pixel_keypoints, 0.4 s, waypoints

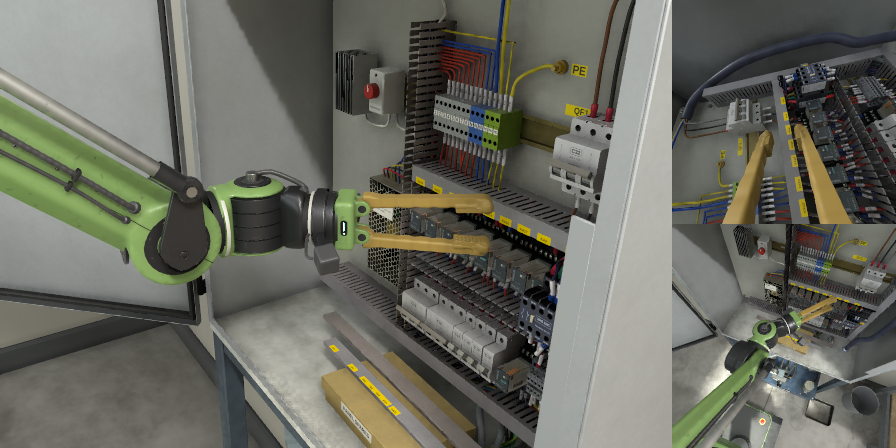R 158 1 734, 99 4 -12, 1 91 42, 33. Camera 651, 0 -91 -41

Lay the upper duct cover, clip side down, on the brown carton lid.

R556478526662455528657517527
